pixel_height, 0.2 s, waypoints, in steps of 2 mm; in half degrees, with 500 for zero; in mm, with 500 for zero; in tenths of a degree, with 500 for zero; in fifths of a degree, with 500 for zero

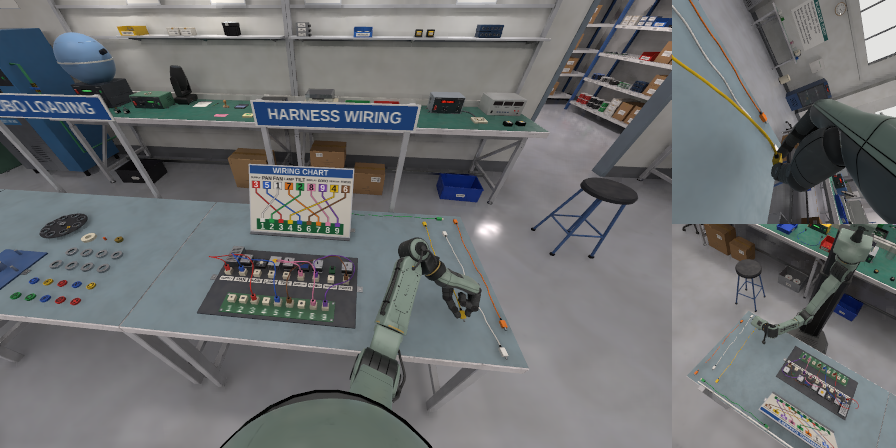R 397 698 363, 20 84 -50, 97 -24 -2, 3, tips 19 40 149, 22 69 150, 8 54 76, -13 52 67. Base. Head -6 42. Camera 1580, 0 67 74, 100 0 0

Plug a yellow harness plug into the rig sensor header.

R444296465544493488497t503514496i502485495m500500500r500500500 B500500500 E495500
